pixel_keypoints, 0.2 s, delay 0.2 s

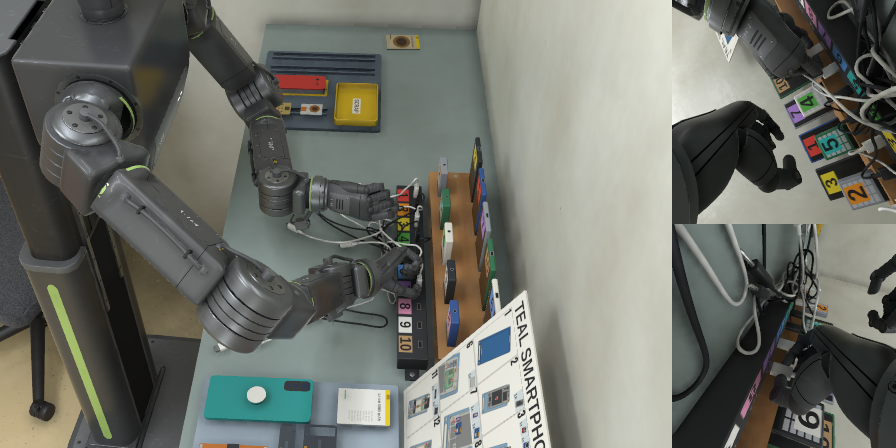R 150 104 1397, 86 41 30, 13 -75 65, 5, tips 14 28 90, 15 53 92, 6 37 58, -9 35 51, -18 33 47. L 98 -47 1416, 85 -26 46, -53 -46 71, 13, tips 14 -22 90, 14 -57 91, 5 -36 62, -8 -34 56, -18 -33 50. Base. Camera 1109, 0 -71 -71

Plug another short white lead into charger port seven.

R526548500584600497585576502t500494500i499506500m499499504r500500503l500500503 L497486500t499501500i500500500m500499500r500500500l501500500 B500500500
